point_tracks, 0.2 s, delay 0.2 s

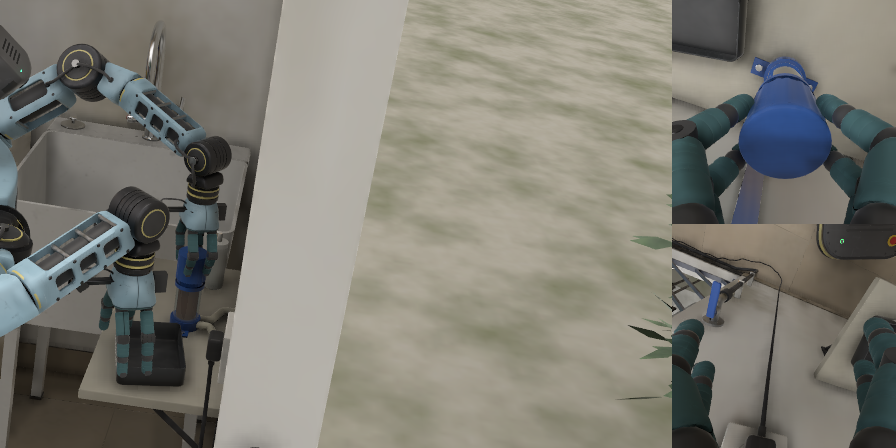R -325 184 1604, -17 90 40, -39 -44 81, 112, tips 19 -66 131, 19 66 131, -19 66 131, -19 -66 131. L -275 73 2010, -17 90 40, -36 -43 82, 43, tips 19 30 130, 19 -29 131, -19 -28 131, -19 29 131. Base. Camera 1913, 17 -90 -40
0: (131.5, 274.3, 1.555)
1: (134.0, 366.3, 1.551)
2: (114.7, 320.7, 1.657)
3: (0.019, -0.066, 0.131)
4: (0.019, 0.066, 0.131)
5: (-0.019, 0.066, 0.131)
6: (-0.019, -0.066, 0.131)
10: (200.2, 204.6, 1.962)
11: (188.6, 253.5, 2.035)
12: (196.8, 268.7, 1.984)
13: (0.019, 0.030, 0.130)
14: (0.019, -0.029, 0.131)
15: (-0.019, -0.028, 0.131)
16: (-0.019, 0.029, 0.131)
base: (0.000, 0.000, 0.000)

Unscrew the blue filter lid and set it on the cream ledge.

0: (131.1, 274.0, 1.556)
1: (133.6, 366.0, 1.551)
2: (114.3, 320.4, 1.657)
10: (199.8, 204.1, 1.962)
11: (188.8, 252.8, 2.038)
12: (195.6, 268.4, 1.983)
13: (0.019, 0.032, 0.130)
14: (0.019, -0.031, 0.131)
15: (-0.019, -0.030, 0.131)
16: (-0.019, 0.031, 0.131)
